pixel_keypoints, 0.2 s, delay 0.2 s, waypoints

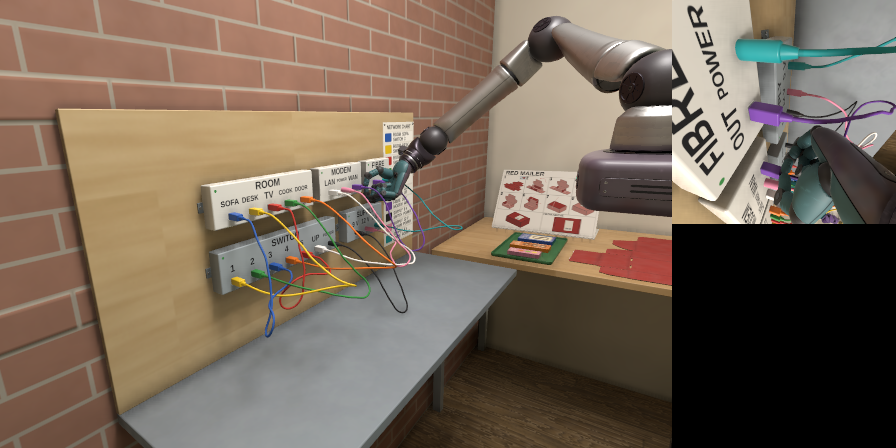R 68 -96 1039, -95 11 -28, 4 97 23, 0, tips 16 37 105, 20 49 103, 7 44 67, -10 41 59, -22 40 54. Base. Camera 1278, -4 -97 -24

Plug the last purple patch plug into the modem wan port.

R565439500524433497524456502t500484501i496527504m500498505r501498505l500499504 B500500500
